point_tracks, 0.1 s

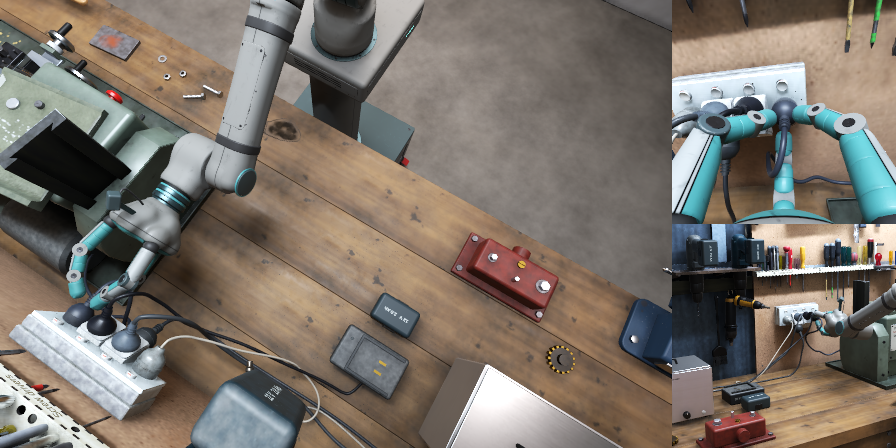R -389 115 613, -51 82 -25, -70 -23 68, 22, tips 0 -21 178, 22 10 180, -16 9 179. Camera 867, 0 -27 -96
0: (143.0, 232.8, 0.643)
1: (99.5, 298.6, 0.599)
2: (92.6, 289.4, 0.628)
3: (0.000, -0.021, 0.178)
4: (0.022, 0.010, 0.180)
5: (-0.016, 0.009, 0.179)

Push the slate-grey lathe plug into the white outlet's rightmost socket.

0: (143.8, 232.9, 0.644)
1: (101.5, 300.1, 0.595)
2: (92.4, 287.9, 0.634)
3: (0.000, -0.025, 0.179)
4: (0.025, 0.015, 0.180)
5: (-0.026, 0.015, 0.180)
